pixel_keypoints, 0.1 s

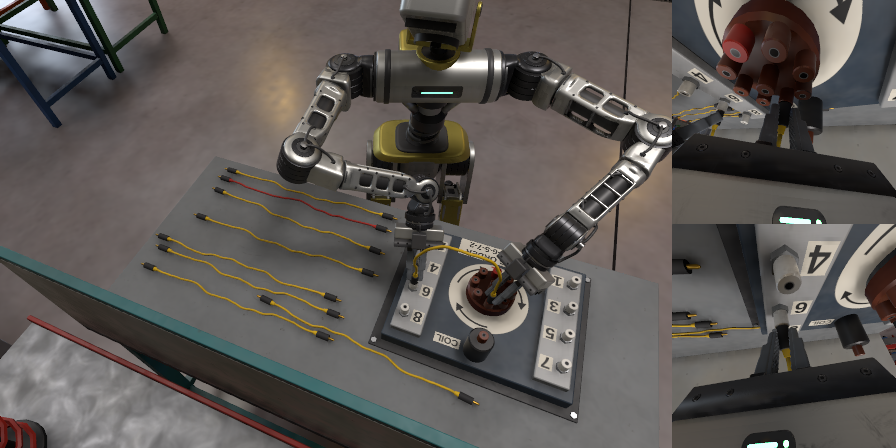R 189 122 1036, -3 97 25, 99 7 -13, 15. L 361 162 981, -49 70 52, 45 71 -54, 15. Base. Camera 1033, -5 -59 -80

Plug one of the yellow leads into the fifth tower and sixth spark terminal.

R582502497573573497582574499 L695552498660609503654599494 B500500500
